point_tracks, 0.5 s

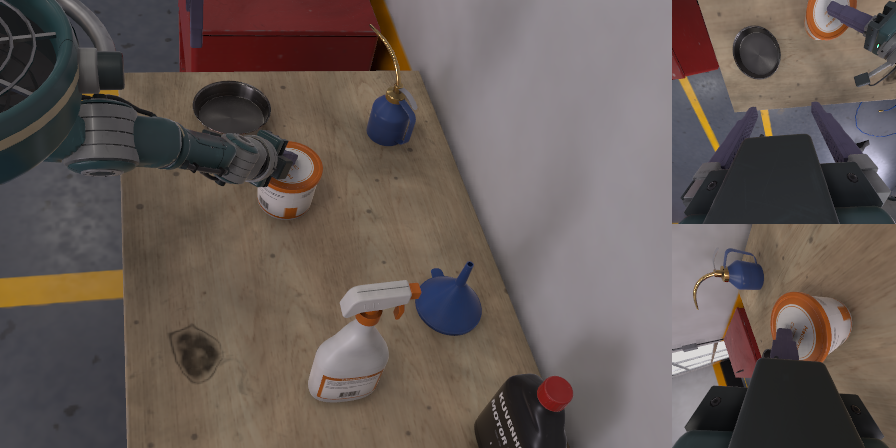R -79 -112 1214, 28 -9 95, -44 87 21, 0. L -221 -316 1106, -16 62 77, 20 79 -59, 80. Camera 991, 16 -61 -77
0: (261.9, 157.7, 1.099)
1: (291.2, 152.3, 1.212)
2: (286.3, 162.8, 1.216)
10: (193.2, -50.0, 1.014)
11: (195.6, 40.6, 1.077)
12: (190.4, 0.9, 1.136)

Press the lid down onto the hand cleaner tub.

0: (260.0, 164.8, 1.108)
1: (289.4, 158.9, 1.220)
2: (284.4, 169.5, 1.224)
